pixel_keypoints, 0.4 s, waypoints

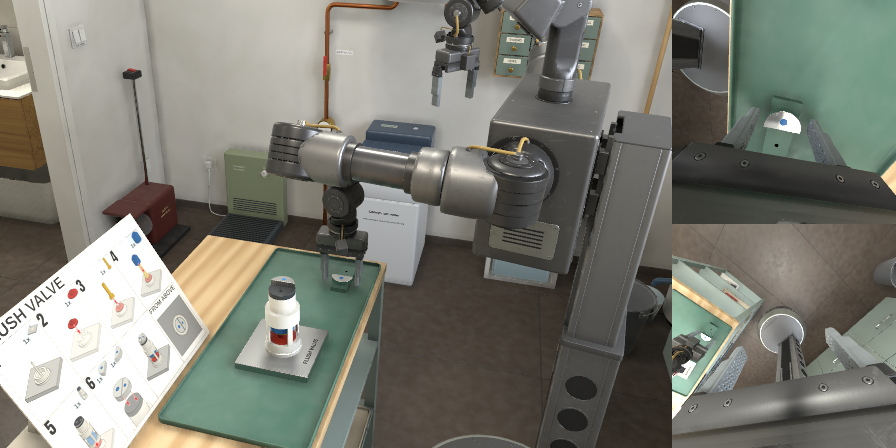R 294 -319 1571, -2 88 47, 80 -27 54, 110. L 13 125 1477, -2 88 47, -96 -14 22, 68. Camera 838, 2 -88 -47

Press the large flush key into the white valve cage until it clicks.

R620238500 L506511500493574498516581502
